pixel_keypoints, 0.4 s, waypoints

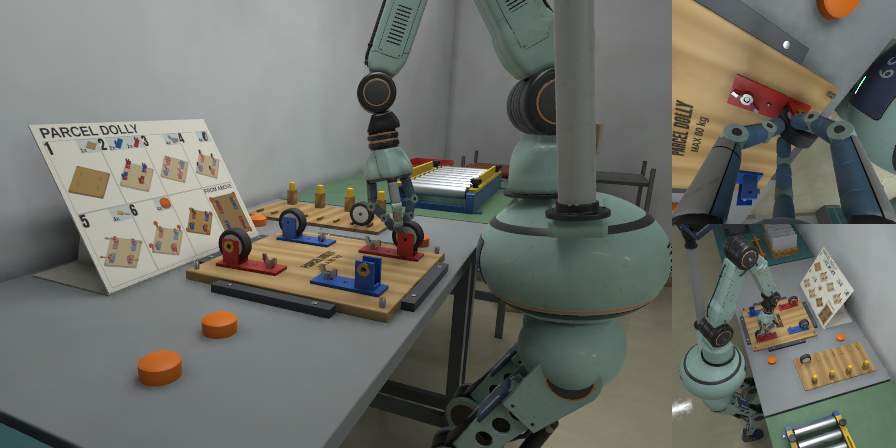R 118 -1 981, 17 97 16, 87 -7 -49, 15, tips 0 -8 145, 16 9 146, -18 10 145. Base. Camera 1114, 2 -97 -24

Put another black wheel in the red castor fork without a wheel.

R549395501543487510574484492t500480501i511507501m488507501 B501501500
